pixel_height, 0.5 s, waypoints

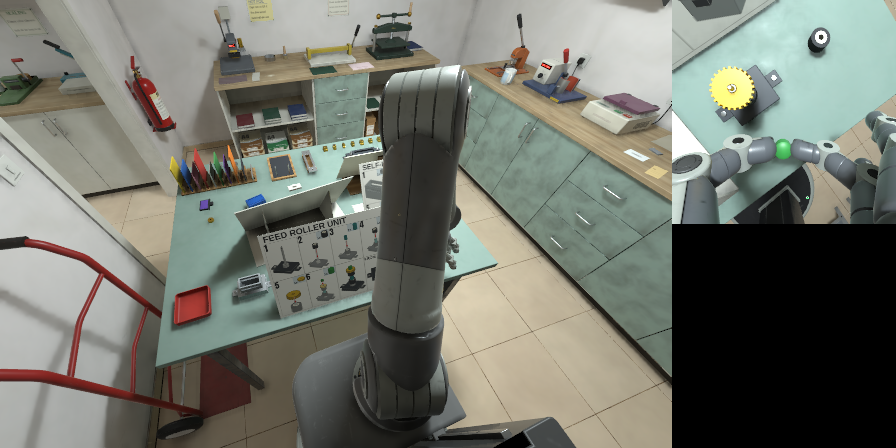R 318 766 522, 18 96 23, 93 -8 -37, 13, tips 0 -20 158, 30 97 175, 0 16 161, -30 97 175. Base. Head -20 50. Camera 865, 0 77 64, 100 0 0

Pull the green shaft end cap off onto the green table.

R424260057499501498487t500504498i500513494m500495498r500513493 B500500500 E500500
